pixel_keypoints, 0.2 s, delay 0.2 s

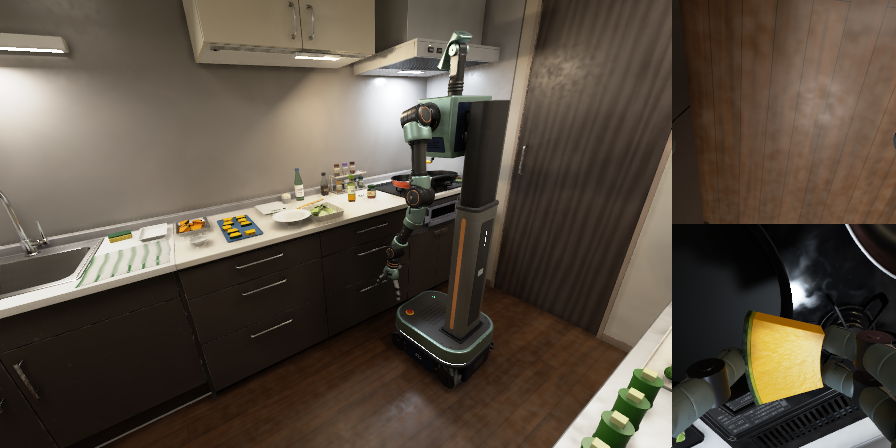R 678 -470 1995, 0 91 41, -100 2 -4, 43, tips 0 -30 145, 12 29 146, -12 29 146. L 277 352 1427, -8 92 38, 56 35 -75, 126, tips 0 75 145, 12 -74 147, -12 -74 147. Base. Camera 1359, -6 -93 -36

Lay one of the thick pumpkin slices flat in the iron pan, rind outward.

R592379500592404500586404500t500505499i500496499m500495499 L554568500561609500541587500 B497491493
